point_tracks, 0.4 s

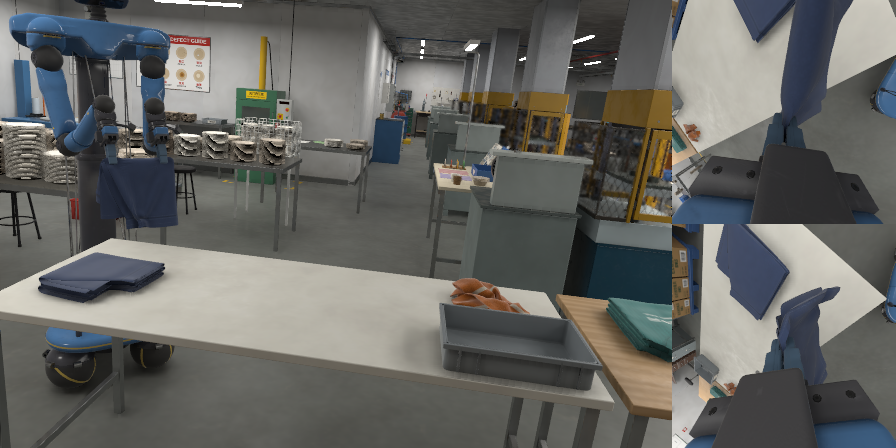R -833 -232 1968, 19 98 -11, -57 20 80, 7. L -681 -249 2080, 19 98 -11, -56 20 80, 8. Base. Camera 687, 8 -96 -25
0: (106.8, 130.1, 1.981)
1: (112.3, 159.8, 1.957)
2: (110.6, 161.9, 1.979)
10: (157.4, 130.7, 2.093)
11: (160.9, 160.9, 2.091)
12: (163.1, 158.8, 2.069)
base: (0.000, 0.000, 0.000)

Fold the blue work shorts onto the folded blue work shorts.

0: (107.1, 130.1, 1.981)
1: (112.5, 159.9, 1.957)
2: (110.8, 162.0, 1.978)
10: (157.7, 130.8, 2.093)
11: (161.3, 160.8, 2.090)
12: (163.3, 159.0, 2.070)
base: (-0.017, -0.053, 0.056)
